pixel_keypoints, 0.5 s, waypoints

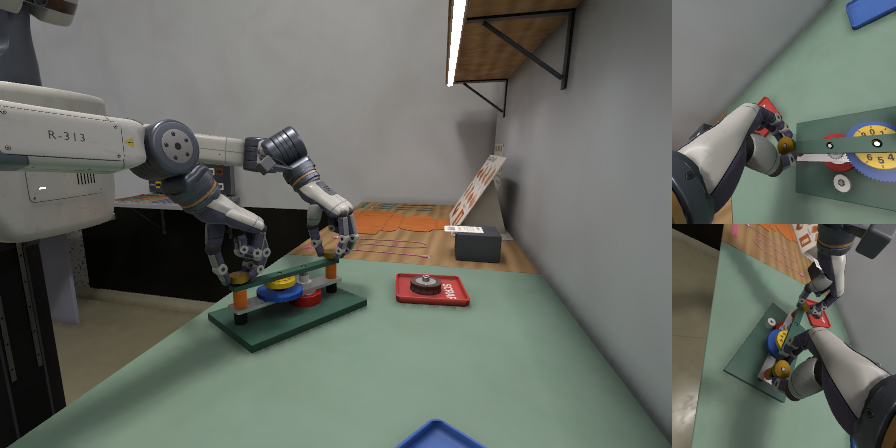R -159 80 603, 0 98 20, 72 -14 67, 23, tips 15 28 124, 24 64 125, 6 67 125, -10 40 58, -21 40 53. L -11 53 732, 0 98 21, -93 -7 37, 22, tips 16 -28 124, 24 -63 125, 6 -66 126, -10 -40 60, -21 -39 54. Base. Camera 1121, 0 -98 -20

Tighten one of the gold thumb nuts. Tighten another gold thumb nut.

R398463499394572526411573474t502516495i498491497m500492497r500501498l500501499 L493448503491536509495541496t499486496i498508497m500510497r499498496l500499498 B499500500
